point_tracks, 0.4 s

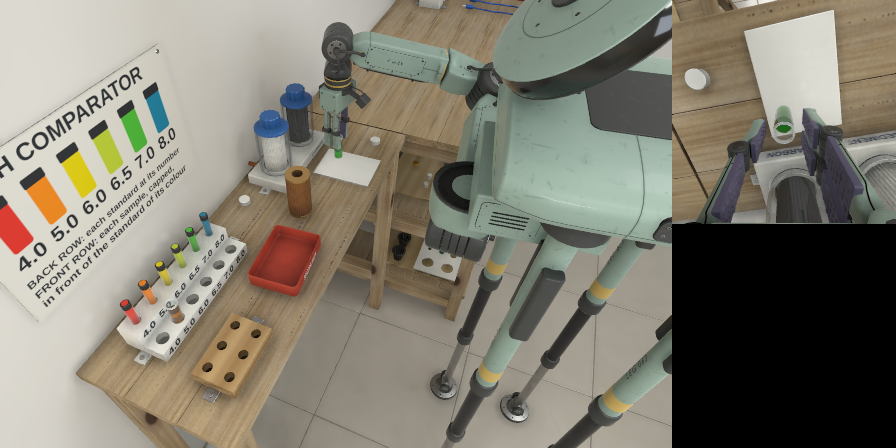R 6 -229 1161, 1 69 72, -56 60 -57, 39. Base. Camera 767, -1 -68 -73
0: (337.1, 93.4, 1.074)
1: (343.5, 129.4, 1.178)
2: (330.9, 140.6, 1.144)
base: (0.000, 0.000, 0.000)

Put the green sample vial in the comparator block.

0: (337.1, 93.4, 1.074)
1: (339.4, 133.0, 1.167)
2: (335.1, 136.8, 1.155)
